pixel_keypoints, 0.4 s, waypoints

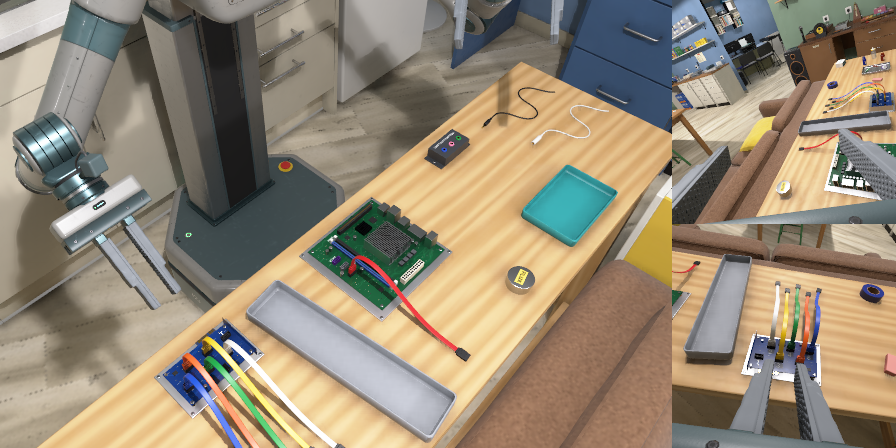R -252 101 856, 55 81 17, -67 56 -48, 25. L 258 -286 897, -17 92 -36, -94 -5 32, 128. Camera 832, 2 -64 -77

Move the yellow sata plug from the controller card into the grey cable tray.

R320578526380660525356690526 L672136500618223500719214500
